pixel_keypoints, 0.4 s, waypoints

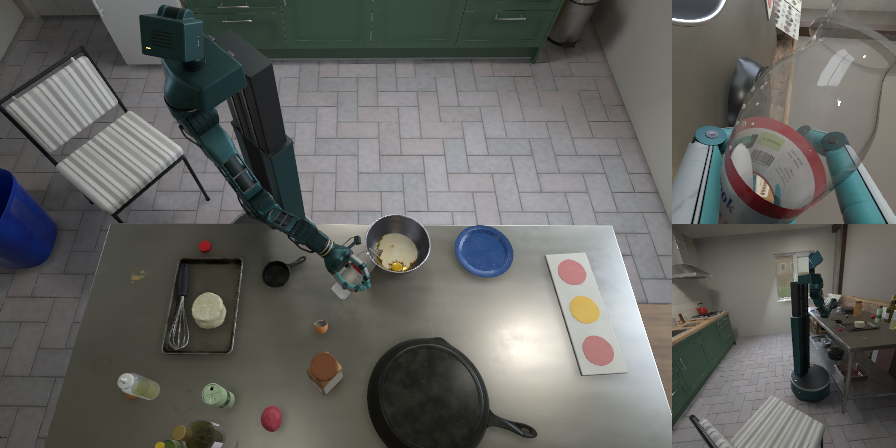R 88 183 1316, 70 66 -27, -28 -9 -96, 8, tips 0 -25 148, 5 3 145, -5 3 146. Base. Camera 2306, -2 -48 -88

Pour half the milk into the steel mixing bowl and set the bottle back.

R500549500529590503527590496t500524489i474485477m527485477 B500500500
